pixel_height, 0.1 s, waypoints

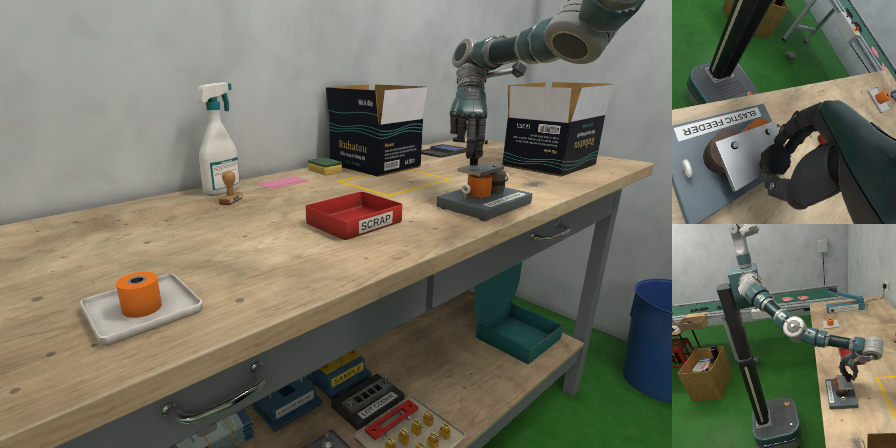R 304 194 990, -1 100 0, -24 0 -97, 32, tips 15 24 124, 24 72 125, 6 71 125, -10 43 56, -22 42 51. Base. Camera 317, -1 35 94, 100 2 0

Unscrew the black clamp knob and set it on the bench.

R473150122499575500510t500493500i500504500m500503500r500498503l500499503 B500500500
